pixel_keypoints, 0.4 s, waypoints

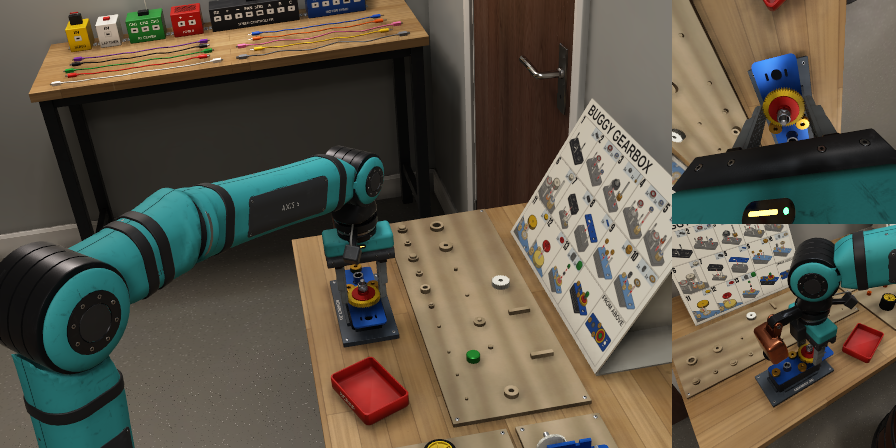R 46 114 1432, 10 85 52, -99 16 -6, 54. Camera 928, -10 -84 -53

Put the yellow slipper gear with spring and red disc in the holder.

R518477483542564484505574484
